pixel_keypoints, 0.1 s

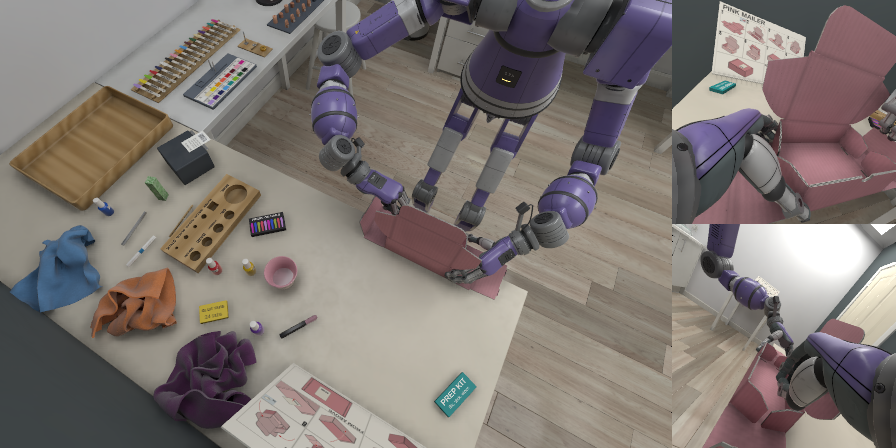R 159 -37 959, 35 62 70, 77 23 -59, 0, tips 18 48 116, 22 58 122, 6 58 120, -10 40 62. L 323 82 964, -66 0 75, 49 -76 43, 96, tips 16 13 122, 21 -115 119, 4 -111 123, -12 -107 122. Base. Camera 1700, -2 -48 -88

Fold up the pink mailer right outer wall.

R546429499550474508565480492t498479509i502508504m501509505r500500504 L664549502627519502612571503t498463502i499522506m502520503r499508502 B500500500
